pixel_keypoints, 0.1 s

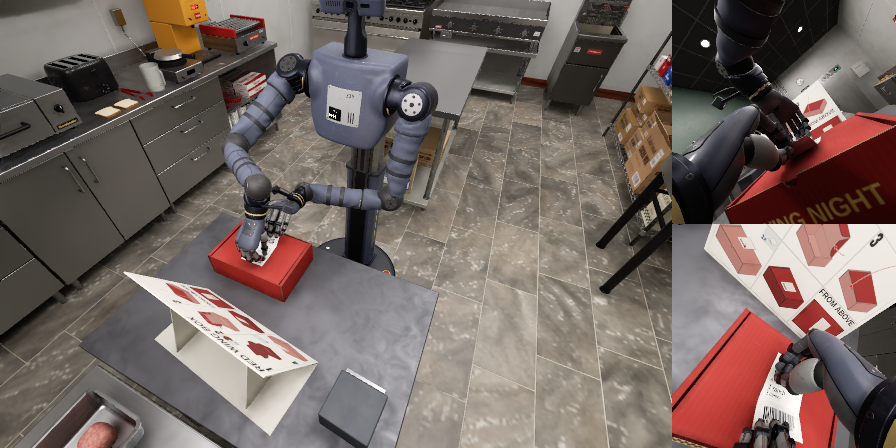R -225 95 961, 10 58 81, -42 76 -49, 2, tips 15 38 124, 21 54 125, 4 55 125, -12 57 122, -28 58 109. L -214 28 1006, -33 92 -22, 19 29 94, 0, tips 15 -40 123, 20 -50 125, 5 -51 125, -13 -47 121, -28 -49 109. Base. Camera 845, 0 -71 -70

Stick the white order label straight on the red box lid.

R413508519429534518424546514t500500500i500505502m500503501r500500500 L447461500t502486495i499510496m500504498r500500500l500500500 B500500500
